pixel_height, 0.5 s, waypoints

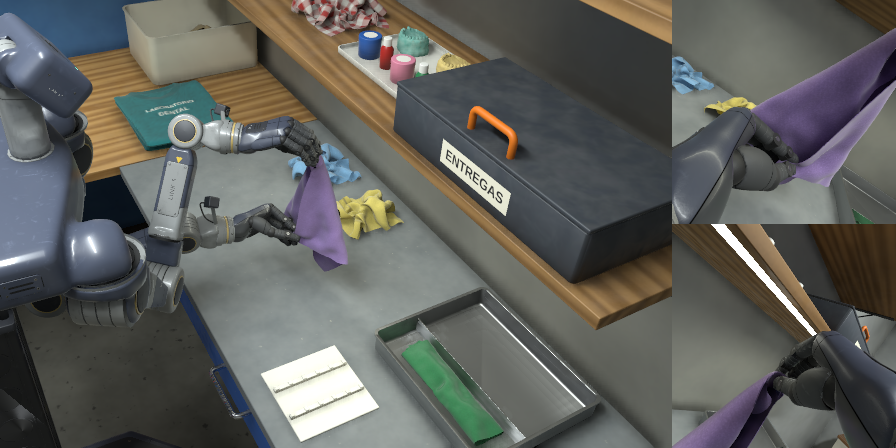R -21 756 1176, 76 65 -4, 65 -76 -3, 0, tips 18 52 123, 21 65 126, 4 57 125, -13 56 122, -27 57 109. L -48 968 1197, 91 28 -31, -36 15 -92, 0, tips 14 -42 125, 23 -49 125, 5 -48 126, -13 -47 122, -28 -49 109. Base. Camera 1126, 2 62 79, 100 -4 0

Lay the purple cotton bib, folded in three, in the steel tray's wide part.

R330184347498462504501t500523487i499483494m501492496r500500500l500500500 L293203203563512519501t504468483i496518492m500510495r500499500l501499500 B500500500
